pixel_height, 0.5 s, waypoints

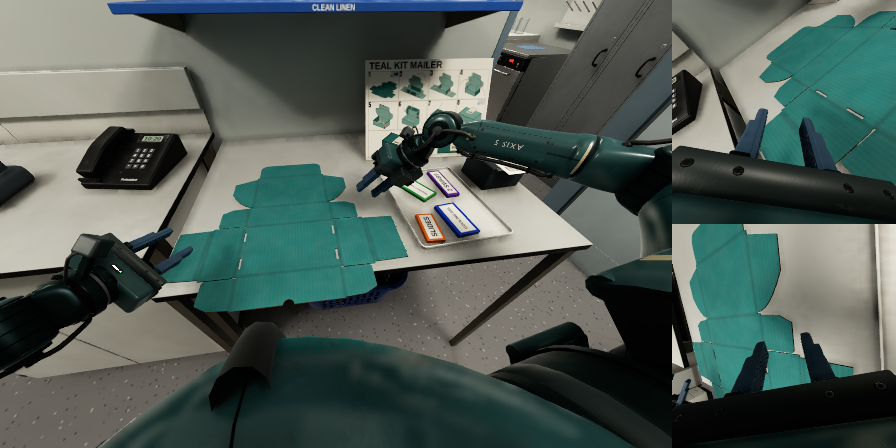R 83 348 458, -57 80 17, 81 54 22, 40. L -307 333 268, 22 38 90, 69 59 -42, 40. Base. Head -17 46. Camera 415, 0 72 69, 100 0 0

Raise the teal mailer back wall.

R365183072477487531500 L185276075541539535500 E501499
